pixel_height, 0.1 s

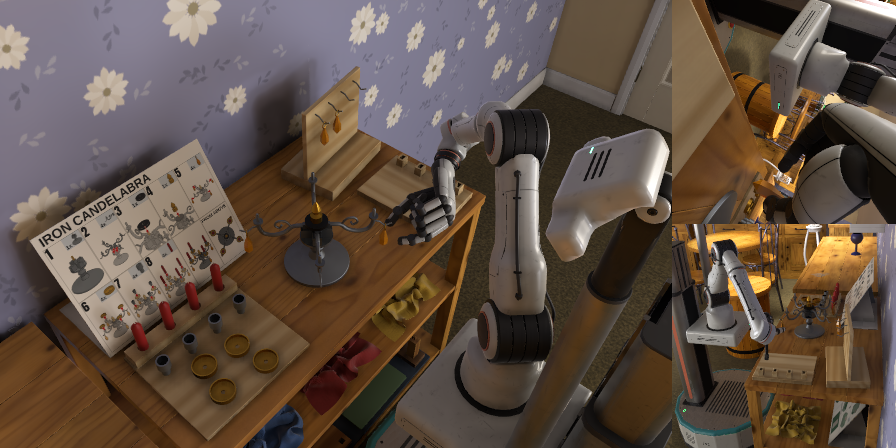R 164 1064 1009, -85 36 -38, 44 10 -89, 20, tips 22 37 176, 22 96 178, 9 62 103, -14 57 93, -30 55 84. Base. Camera 1154, 1 72 69, 100 -1 0

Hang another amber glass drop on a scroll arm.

R399223103513482490501t500500500i500500500m500500503r500500500l500500501 B500500500
